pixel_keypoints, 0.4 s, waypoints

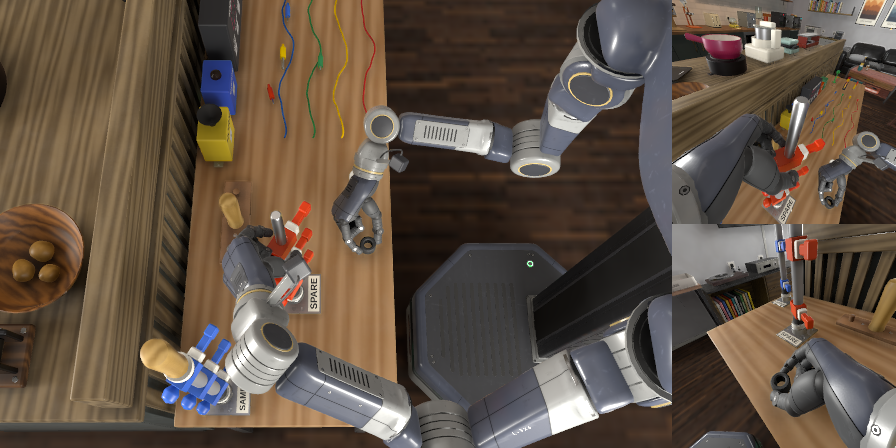R 61 39 1238, 33 81 48, -87 47 -18, 15, tips 15 25 124, 15 66 125, 7 44 66, -10 42 59, -22 41 53. L -84 31 938, 41 -22 89, 78 59 -21, 24, tips 14 -19 125, 15 -74 125, 6 -43 74, -10 -39 65, -22 -40 58. Base. Camera 1920, 1 -35 -94

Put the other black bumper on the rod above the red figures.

R505417431529497433520505435t502518495i503481494m500500497r500501497l500501498 L400563500456544499431515500t500500500i500500500m500500500r500499501l501501501 B500500500
